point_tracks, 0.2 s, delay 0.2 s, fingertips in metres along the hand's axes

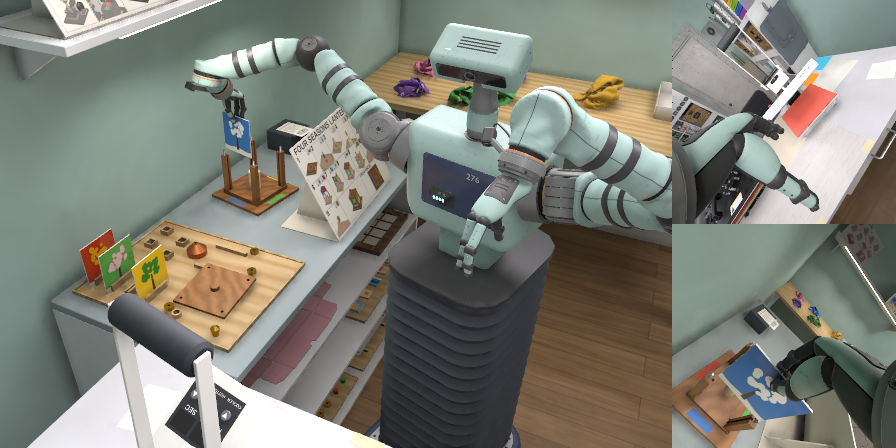R -292 -306 1825, 3 82 58, 54 -50 68, 0, tips 13 33 104, 19 45 105, 4 43 105. L 209 37 894, 0 83 55, 66 -41 63, 81, tips 13 10 103, 18 -89 104, 3 -90 105. Base. Camera 1036, 0 -83 -55
0: (229.8, 79.3, 1.756)
1: (232.6, 119.6, 1.819)
2: (237.1, 117.0, 1.832)
3 thumb: (0.013, 0.033, 0.104)
4 index: (0.019, 0.045, 0.105)
5 middle: (0.004, 0.043, 0.105)
10: (492.7, 175.4, 0.828)
11: (498.3, 234.0, 0.926)
12: (462.0, 264.9, 0.863)
13 thumb: (0.013, 0.010, 0.103)
14 index: (0.018, -0.089, 0.104)
15 middle: (0.003, -0.090, 0.105)
base: (0.000, 0.000, 0.000)

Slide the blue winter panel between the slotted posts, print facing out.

0: (229.1, 81.5, 1.762)
1: (232.3, 121.7, 1.824)
2: (236.5, 119.0, 1.838)
3 thumb: (0.013, 0.045, 0.099)
4 index: (0.018, 0.039, 0.102)
5 middle: (0.004, 0.036, 0.101)
10: (493.1, 175.2, 0.828)
11: (498.5, 233.8, 0.926)
12: (462.3, 264.6, 0.863)
